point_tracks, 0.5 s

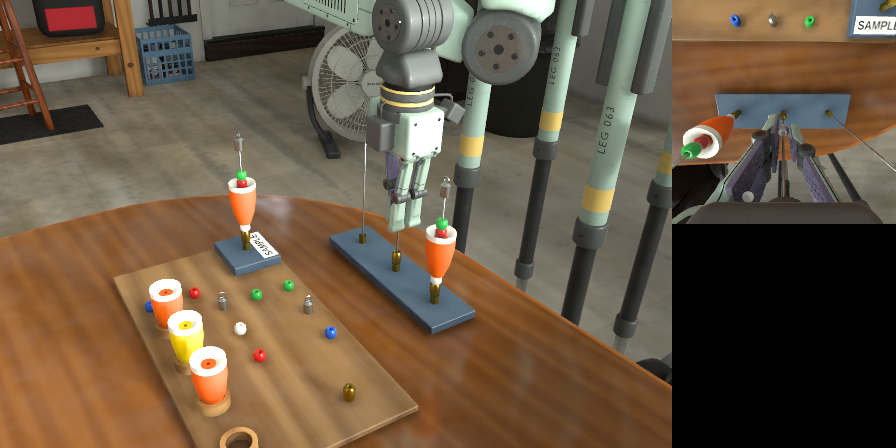R 82 -15 828, -1 87 50, -51 -43 74, 12. Base. Camera 1258, 1 -87 -49
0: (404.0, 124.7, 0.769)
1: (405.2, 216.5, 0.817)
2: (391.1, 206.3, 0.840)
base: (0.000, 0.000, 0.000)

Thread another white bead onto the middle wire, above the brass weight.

0: (403.4, 133.9, 0.776)
1: (408.2, 227.3, 0.817)
2: (387.5, 212.2, 0.852)
